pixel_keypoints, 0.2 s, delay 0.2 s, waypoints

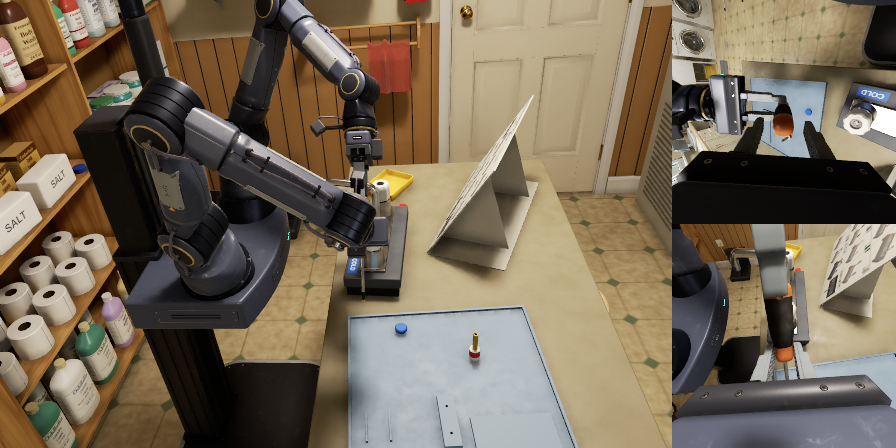R 50 32 1083, 13 18 98, 99 -3 -13, 26. L 50 -54 1102, 1 99 -11, 14 11 98, 56. Base. Camera 867, -10 -82 -57

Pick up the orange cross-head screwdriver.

R518508500519523498530523501 L523396496526488496522481496 B500501500
